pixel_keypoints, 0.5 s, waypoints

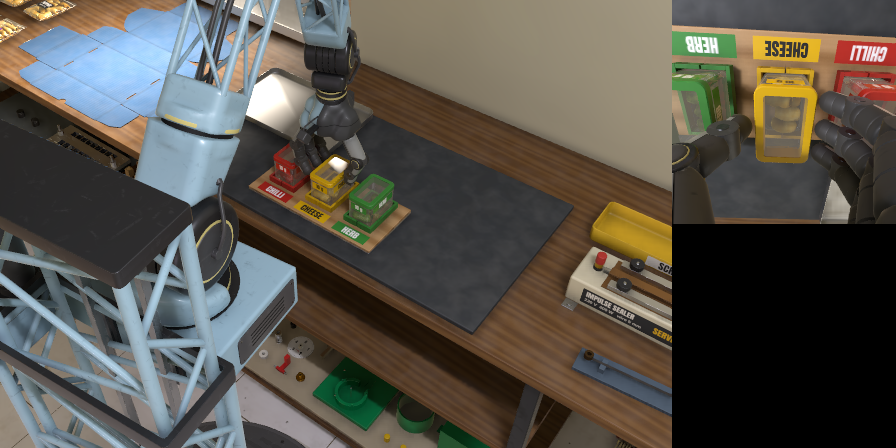R -7 -118 1574, 1 70 71, -79 -43 43, 63, tips 0 -44 176, 30 42 178, 0 42 178, -30 42 178. Base. Camera 1119, 0 -71 -70

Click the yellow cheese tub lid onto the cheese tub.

R495329491509410492482389490t500505500i500495500m500495500r500495500 B500500500
